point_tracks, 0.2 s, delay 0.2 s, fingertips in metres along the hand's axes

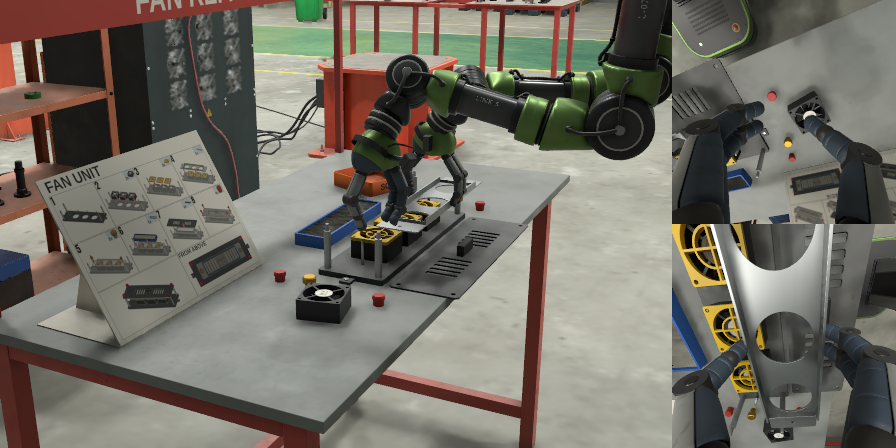R 201 -61 1804, 1 94 33, 89 14 -44, 80, tips 0 -48 145, 12 49 147, -12 49 147. L 68 -10 1481, 2 95 32, -80 21 -56, 44, tips 0 31 145, 12 -30 146, -12 -30 146. Base. Camera 647, -1 -95 -32
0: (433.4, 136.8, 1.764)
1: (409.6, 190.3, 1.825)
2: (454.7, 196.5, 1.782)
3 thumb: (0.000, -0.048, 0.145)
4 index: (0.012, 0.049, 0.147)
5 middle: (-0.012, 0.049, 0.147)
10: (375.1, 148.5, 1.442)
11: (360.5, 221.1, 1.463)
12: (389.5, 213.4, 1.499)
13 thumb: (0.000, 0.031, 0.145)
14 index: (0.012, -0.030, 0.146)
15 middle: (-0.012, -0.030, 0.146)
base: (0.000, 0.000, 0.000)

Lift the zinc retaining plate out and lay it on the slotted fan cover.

0: (466.0, 161.1, 1.748)
1: (444.5, 215.0, 1.806)
2: (483.7, 220.6, 1.769)
3 thumb: (0.000, -0.023, 0.141)
4 index: (0.012, 0.028, 0.145)
5 middle: (-0.012, 0.028, 0.145)
10: (375.6, 148.3, 1.442)
11: (360.9, 220.8, 1.463)
12: (390.1, 213.2, 1.499)
13 thumb: (0.000, 0.032, 0.145)
